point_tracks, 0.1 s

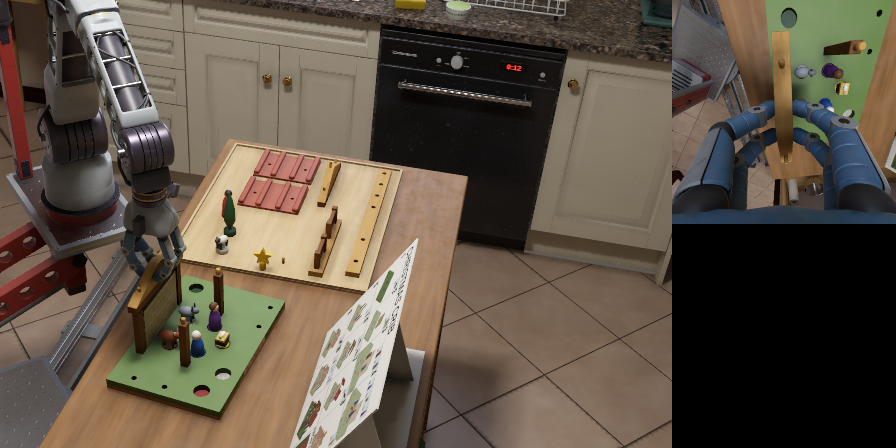R -329 78 1729, -5 82 57, 94 23 -25, 12, tips 18 -14 146, 18 14 146, -18 15 146, -18 -13 146. Base. Camera 1253, 5 -81 -58
0: (150.0, 211.7, 1.661)
1: (146.2, 263.9, 1.733)
2: (161.8, 268.2, 1.726)
3: (0.018, -0.014, 0.146)
4: (0.018, 0.014, 0.146)
5: (-0.018, 0.015, 0.146)
6: (-0.018, -0.013, 0.146)
base: (0.000, 0.000, 0.000)

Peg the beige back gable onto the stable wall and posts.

0: (150.2, 214.0, 1.664)
1: (149.2, 266.9, 1.735)
2: (159.1, 269.5, 1.730)
3: (0.018, 0.008, 0.135)
4: (0.018, -0.017, 0.129)
5: (-0.018, -0.016, 0.129)
6: (-0.018, 0.016, 0.129)
